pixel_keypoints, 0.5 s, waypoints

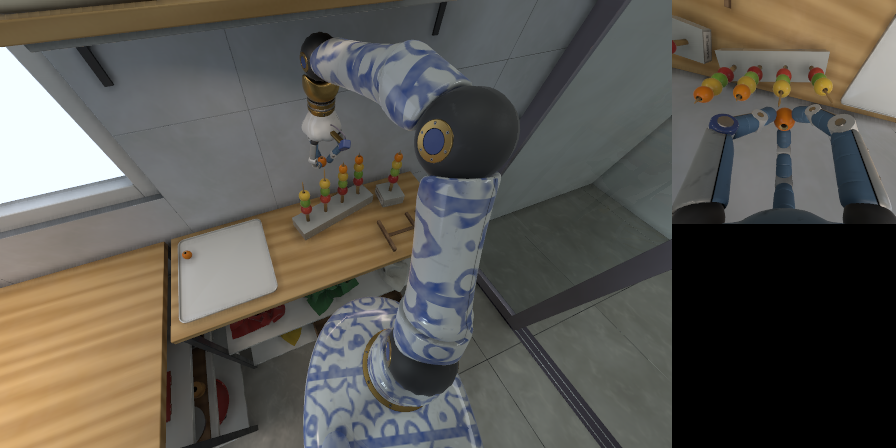R -38 -176 664, -4 50 86, -99 7 -9, 21, tips 0 -19 146, 17 9 146, -15 9 147. Base. Camera 698, 0 -58 -81

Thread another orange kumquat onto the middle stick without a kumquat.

R487357549492410541483411543t500505498i495498498m506496497 B500500500
